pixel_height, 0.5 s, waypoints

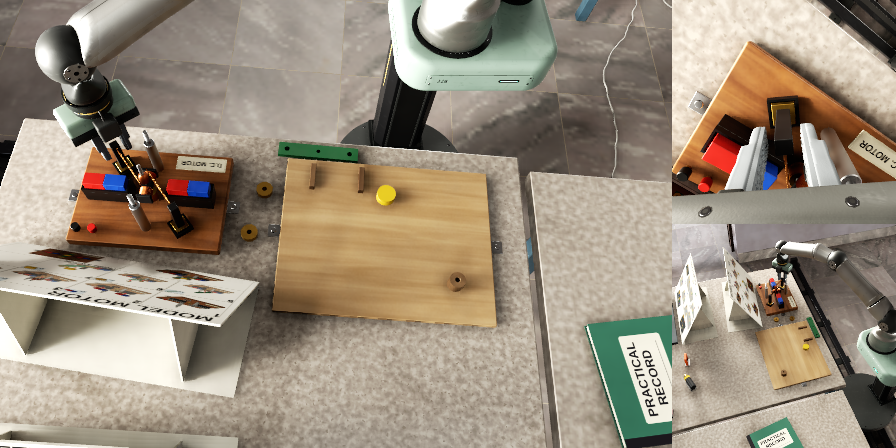R -324 845 545, 1 100 0, 80 -1 60, 27. Base. Camera 923, 6 90 44, 100 -6 0

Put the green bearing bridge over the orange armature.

R130113161500483501512 B500500500
